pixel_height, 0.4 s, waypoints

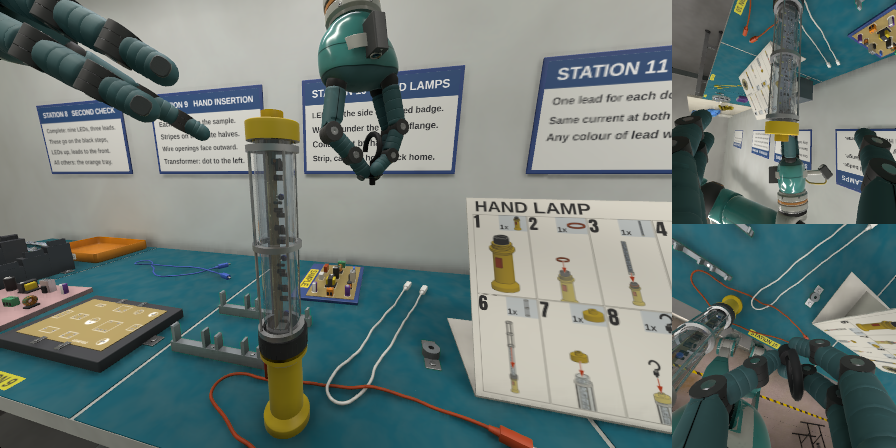R 40 -9 287, 14 99 -5, 91 -11 40, 0, tips 0 -10 144, 12 12 147, -12 1 144. L -132 -50 213, 82 50 28, -33 1 94, 126, tips 0 76 145, 12 -74 147, -12 -74 147. Base. Camera 285, 0 20 98, 100 0 0

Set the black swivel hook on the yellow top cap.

R312064389507554497500t500518491i500474486m500498500 L175111335500500500500t500501500i500500500m500500500 B500500500
